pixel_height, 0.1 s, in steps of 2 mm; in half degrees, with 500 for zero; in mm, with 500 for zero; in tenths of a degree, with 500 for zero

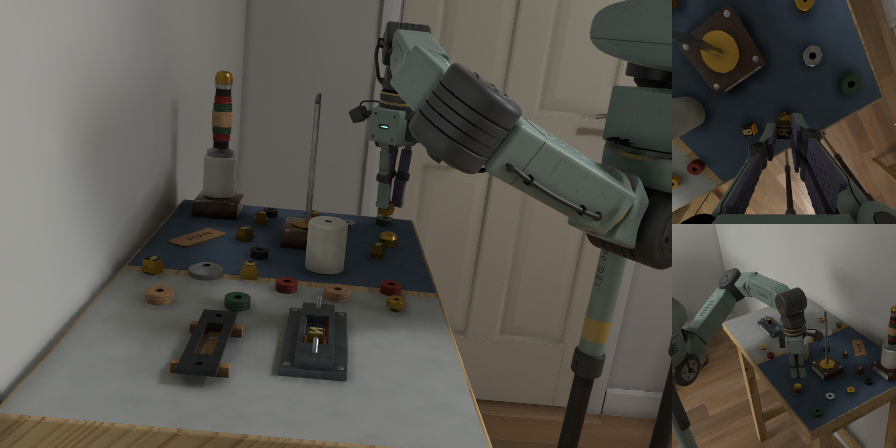R 112 273 1109, 0 100 1, 54 -1 84, 17. Base. Camera 1219, 3 28 96, 100 -9 0

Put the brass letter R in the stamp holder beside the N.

R387202474499513499492
